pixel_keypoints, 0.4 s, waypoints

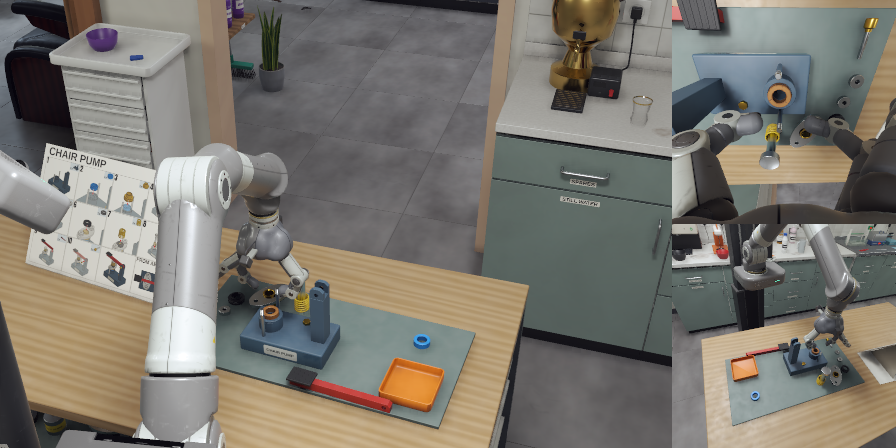R -142 140 1874, 1 83 56, -91 -22 34, 47, tips 0 -37 158, 30 124 157, 0 34 160, -30 122 160. Camera 1285, -1 -83 -55

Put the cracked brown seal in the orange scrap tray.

R429544502448619501417606502t500500500i500500500m500500500r500504496
